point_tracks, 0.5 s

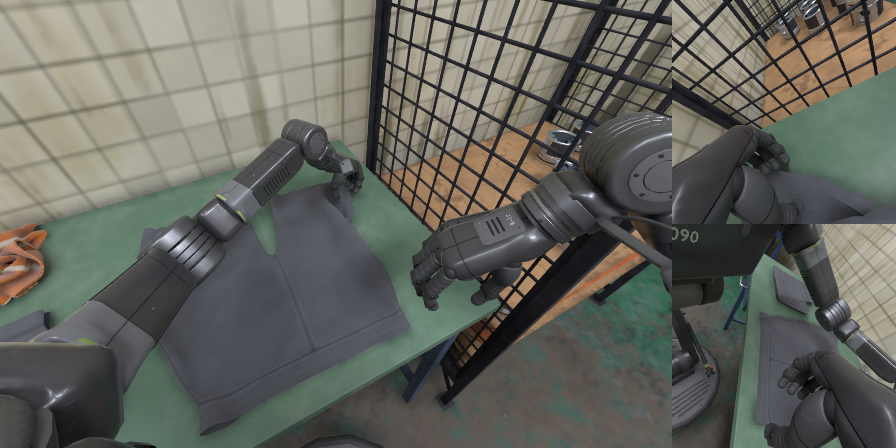R 153 95 375, 2 69 72, -100 2 1, 44, tips 15 18 124, 21 76 125, 4 76 125, -13 77 121, -27 79 109. L 27 -79 764, 2 69 73, -72 51 -46, 44, tips 15 -17 124, 21 -76 125, 4 -76 125, -13 -77 122, -28 -79 109. Base. Head 17 43. Camera 1353, -2 -69 -73
0: (488.6, 235.4, 0.288)
1: (479.6, 296.7, 0.375)
2: (429.7, 297.5, 0.375)
3: (0.015, 0.018, 0.124)
4: (0.021, 0.076, 0.125)
5: (0.004, 0.076, 0.125)
6: (-0.013, 0.077, 0.121)
7: (-0.027, 0.079, 0.109)
10: (345.7, 153.0, 0.677)
11: (336.6, 198.4, 0.749)
12: (354.0, 187.0, 0.779)
13: (0.015, -0.017, 0.124)
14: (0.021, -0.076, 0.125)
15: (0.004, -0.076, 0.125)
16: (-0.013, -0.077, 0.122)
17: (-0.028, -0.079, 0.109)
base: (0.000, 0.000, 0.000)
head: (0.301, 0.749)

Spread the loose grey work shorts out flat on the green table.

0: (488.5, 235.4, 0.288)
1: (479.4, 296.7, 0.375)
2: (429.7, 297.5, 0.375)
3: (0.015, 0.017, 0.124)
10: (345.9, 155.3, 0.682)
11: (336.8, 200.2, 0.754)
12: (354.1, 188.8, 0.784)
14: (0.021, -0.077, 0.125)
17: (-0.028, -0.078, 0.109)
